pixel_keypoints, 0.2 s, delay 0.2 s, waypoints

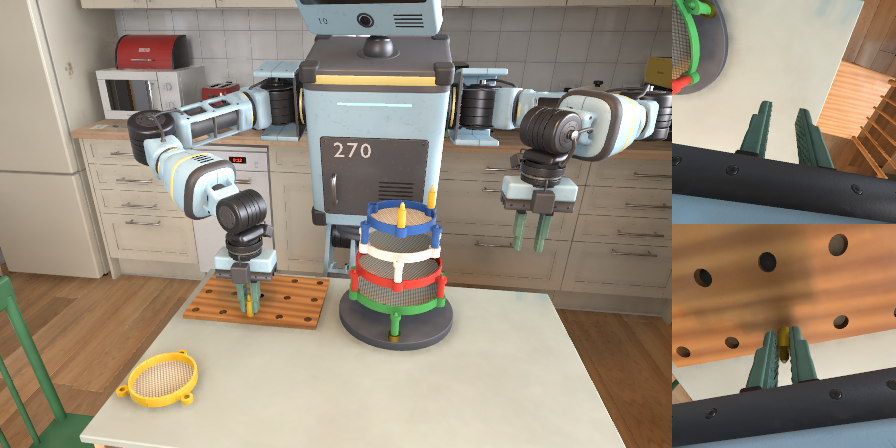R -176 166 917, 0 91 41, 99 5 -11, 13. L 350 36 817, 0 91 41, 99 6 -14, 26. Base. Camera 673, 0 -91 -41

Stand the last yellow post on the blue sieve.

R409529490410607490419608492 L701435501703529500676526501 B500500500
